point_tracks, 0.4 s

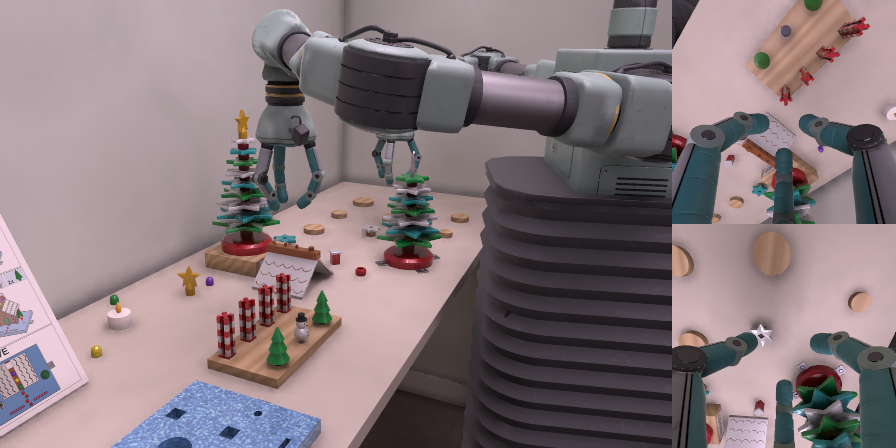R 142 -120 1388, -1 95 30, 65 24 -72, 56, tips 0 -36 146, 31 18 146, -31 18 147. L -79 -41 901, -1 95 30, -66 22 -72, 34, tips 0 25 147, 21 -12 147, -22 -13 146. Base. Camera 455, 1 -95 -30
0: (394.5, 125.4, 1.351)
1: (381.3, 171.6, 1.415)
2: (403.8, 177.0, 1.360)
3: (0.000, -0.036, 0.146)
4: (0.031, 0.018, 0.146)
5: (-0.031, 0.018, 0.147)
10: (284.5, 122.1, 0.865)
11: (273.1, 200.7, 0.882)
12: (297.4, 194.5, 0.921)
13: (0.000, 0.025, 0.147)
14: (0.021, -0.012, 0.147)
15: (-0.022, -0.013, 0.146)
base: (0.000, 0.000, 0.000)

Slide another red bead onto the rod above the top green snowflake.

0: (394.3, 125.5, 1.352)
1: (381.1, 171.8, 1.415)
2: (403.6, 177.2, 1.360)
4: (0.031, 0.019, 0.146)
10: (284.1, 122.4, 0.865)
11: (272.7, 200.9, 0.882)
12: (297.2, 194.7, 0.921)
15: (-0.022, -0.013, 0.147)
base: (-0.012, 0.002, 0.106)
